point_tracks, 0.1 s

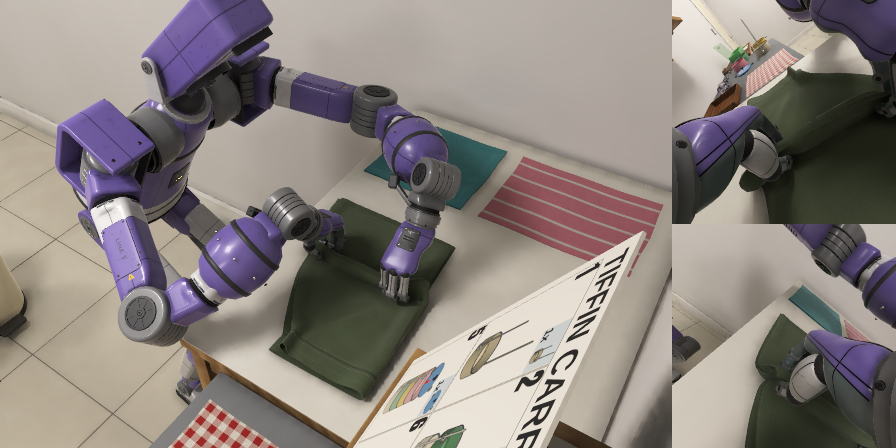R -31 58 1269, 3 73 68, 53 -59 61, 4, tips 15 41 122, 22 60 125, 4 60 124, -13 58 122. L 114 119 1199, 2 74 67, 53 -58 62, 3, tips 17 -44 121, 20 -62 125, 4 -61 124, -13 -58 122. Base. Camera 1744, -3 -73 -68
0: (316.6, 207.2, 1.188)
1: (316.4, 255.7, 1.262)
2: (323.0, 248.2, 1.277)
3: (0.015, 0.041, 0.122)
4: (0.022, 0.060, 0.125)
5: (0.004, 0.060, 0.124)
6: (-0.013, 0.058, 0.122)
10: (397.8, 240.2, 1.118)
11: (397.9, 281.8, 1.206)
12: (392.2, 289.5, 1.192)
13: (0.017, -0.044, 0.121)
14: (0.020, -0.062, 0.125)
15: (0.004, -0.061, 0.124)
16: (-0.013, -0.058, 0.122)
base: (0.000, 0.000, 0.000)

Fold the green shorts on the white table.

0: (317.0, 208.1, 1.189)
1: (317.0, 255.8, 1.265)
2: (322.4, 249.7, 1.277)
3: (0.019, 0.064, 0.111)
4: (0.020, 0.044, 0.119)
5: (0.004, 0.054, 0.122)
6: (-0.013, 0.055, 0.122)
10: (398.5, 242.1, 1.122)
11: (398.3, 283.4, 1.210)
12: (393.4, 290.2, 1.197)
13: (0.019, -0.064, 0.111)
14: (0.020, -0.044, 0.118)
15: (0.004, -0.053, 0.121)
16: (-0.013, -0.056, 0.121)
